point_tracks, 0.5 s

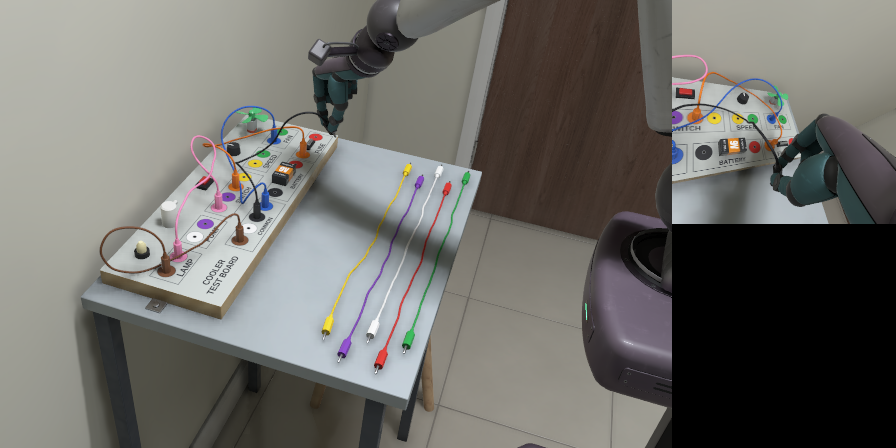R -11 -167 1146, -9 79 60, -54 -55 64, 0, tips 15 36 124, 16 57 126, 7 45 64, -10 42 57, -22 42 52. Base. Camera 1534, 7 -79 -61
0: (334.2, 51.0, 1.073)
1: (331.3, 123.3, 1.139)
2: (324.7, 117.6, 1.152)
3: (0.015, 0.036, 0.124)
4: (0.016, 0.057, 0.126)
5: (0.007, 0.045, 0.064)
6: (-0.010, 0.042, 0.057)
7: (-0.022, 0.042, 0.052)
base: (0.000, 0.000, 0.000)

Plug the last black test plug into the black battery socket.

0: (320.6, 91.6, 1.109)
1: (282.5, 156.5, 1.137)
2: (277.7, 150.3, 1.151)
3: (0.017, 0.051, 0.119)
4: (0.019, 0.043, 0.121)
5: (0.007, 0.045, 0.063)
6: (-0.011, 0.042, 0.056)
7: (-0.021, 0.042, 0.052)
